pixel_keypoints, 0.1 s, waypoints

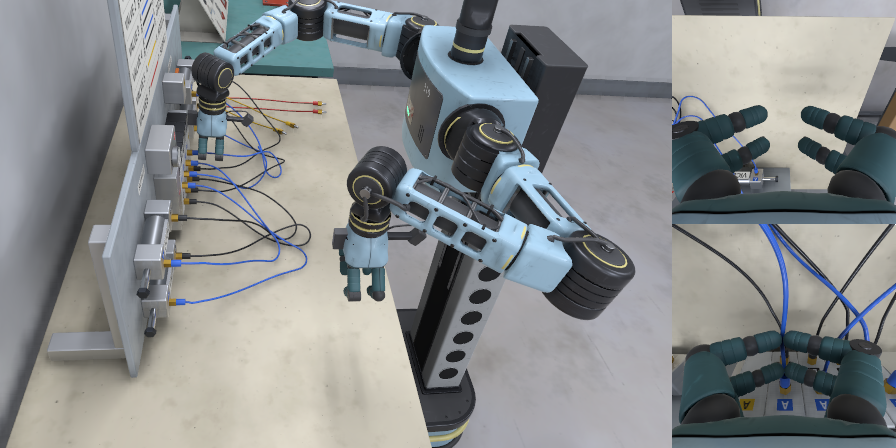R -296 -155 1301, -16 75 64, 13 66 -74, 1, tips 19 -10 107, 19 7 107, -19 8 107, -19 -8 107. L 33 103 890, -10 75 65, 12 66 -75, 28, tips 19 22 109, 19 -22 109, -19 -22 109, -19 22 109. Base. Camera 842, 11 -75 -65

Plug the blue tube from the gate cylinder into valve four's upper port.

R385321492384380502383399482t500483503i500520503m500521503r500480503 L530511500521607502517579498t500500500i500500500m500500500r500500500 B500500500
